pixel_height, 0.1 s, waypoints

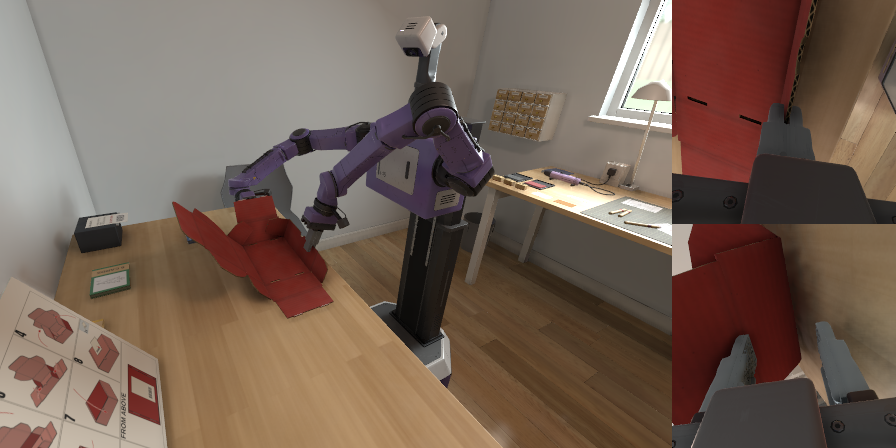R -258 527 1018, 47 34 -81, -17 94 29, 53. L -63 517 859, -32 95 -8, 81 31 50, 2. Base. Camera 579, 2 45 89, 100 -3 0

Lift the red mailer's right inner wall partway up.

R256220070507500504501 L307246059499500493498 B500500500
